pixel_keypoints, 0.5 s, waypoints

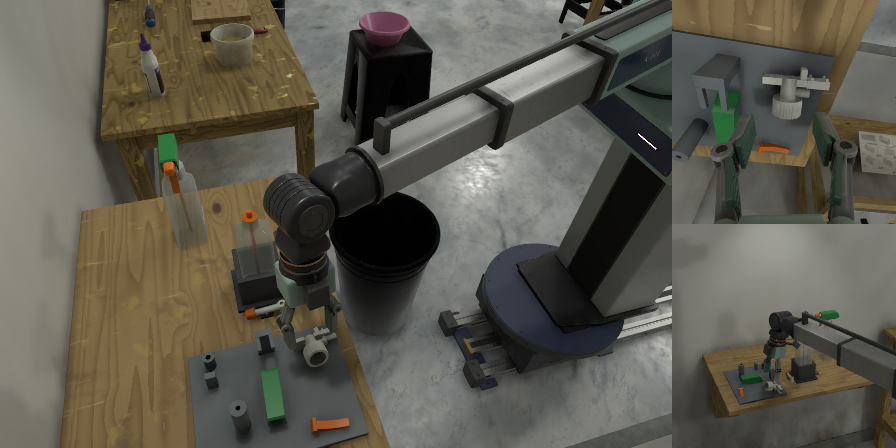R -39 162 760, 4 80 59, 89 -29 34, 57. Camera 1543, 1 -69 -72

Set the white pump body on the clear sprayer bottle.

R465581520453682517499658506
